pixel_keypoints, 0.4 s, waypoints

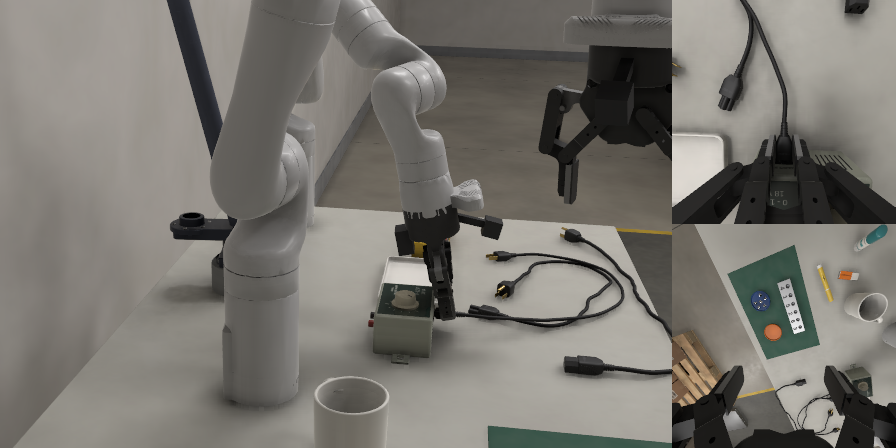R 253 -26 773, 3 94 34, -89 -13 44, 85. L 158 109 1269, 20 94 29, -10 31 -94, 18. Camera 561, 2 -95 -32

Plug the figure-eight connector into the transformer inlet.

R796251500 L599497499611617506611609493
